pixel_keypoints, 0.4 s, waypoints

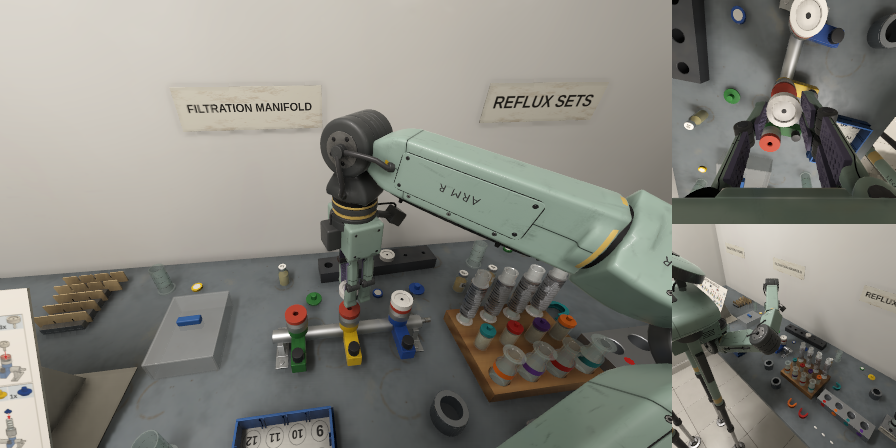R 26 105 450, 0 83 56, 38 52 -77, 39. Base. Camera 1353, 0 -83 -55

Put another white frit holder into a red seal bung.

R515528542508591528519622546 B500500500
